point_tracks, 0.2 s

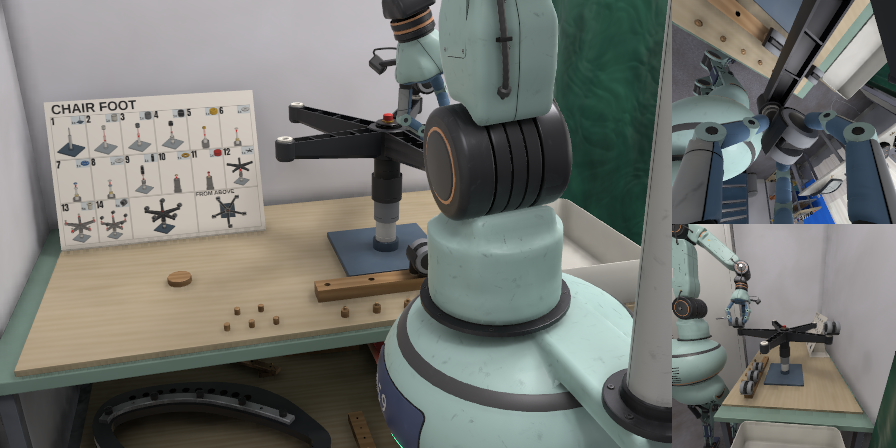R 167 -145 969, 36 83 42, 89 -44 12, 50, tips 0 -28 145, 29 18 146, -32 17 146. Base. Camera 581, -2 -92 -40
0: (421.2, 53.0, 0.918)
1: (425.1, 137.4, 0.964)
2: (464.8, 117.8, 0.973)
3: (0.000, -0.028, 0.145)
4: (0.029, 0.018, 0.146)
5: (-0.032, 0.017, 0.146)
base: (0.000, 0.000, 0.000)

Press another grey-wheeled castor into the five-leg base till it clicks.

0: (421.3, 53.0, 0.918)
1: (421.9, 139.0, 0.963)
2: (468.2, 116.3, 0.973)
3: (0.000, -0.038, 0.146)
4: (0.033, 0.020, 0.146)
5: (-0.035, 0.020, 0.146)
